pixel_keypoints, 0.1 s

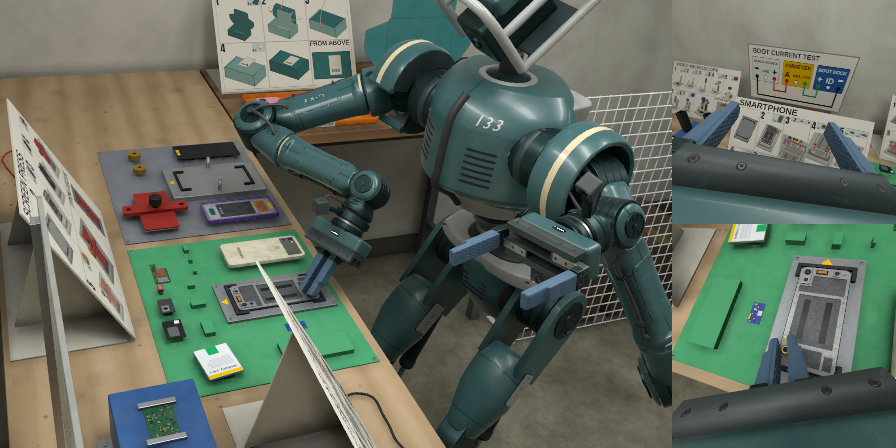R -46 115 1419, -52 85 -6, -73 -41 55, 10. L 184 60 919, -84 30 -46, -54 -36 76, 110. Base. Camera 862, 10 -85 -51

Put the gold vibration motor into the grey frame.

R508511501478600502469591500
